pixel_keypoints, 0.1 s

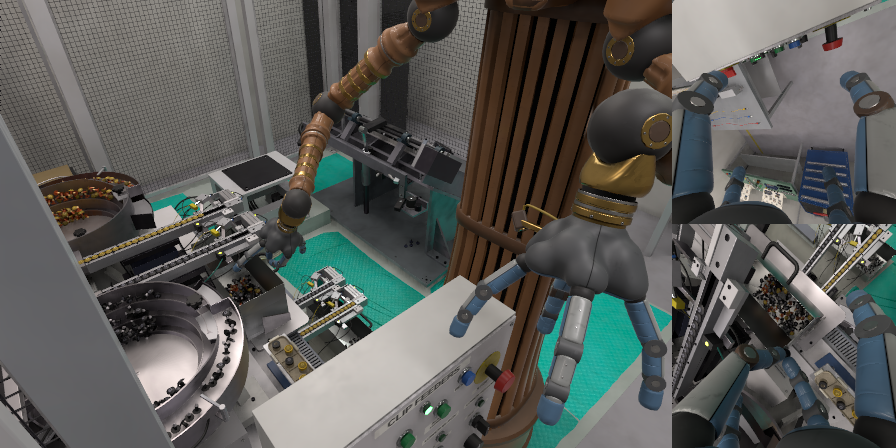R -207 111 1385, -35 59 73, 47 79 -41, 1, tips 0 -11 178, 117 0 177, 0 10 178, -117 0 177. L 262 166 534, -18 94 27, 42 -18 89, 195, tips 0 110 179, 110 0 179, 0 -110 179, -110 0 179. Base. Camera 1220, -5 -81 -58

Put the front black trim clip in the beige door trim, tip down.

R454540494441565494442570497t500507496i499500501m500489494r500500500 L742567499708648500712771500i500500500
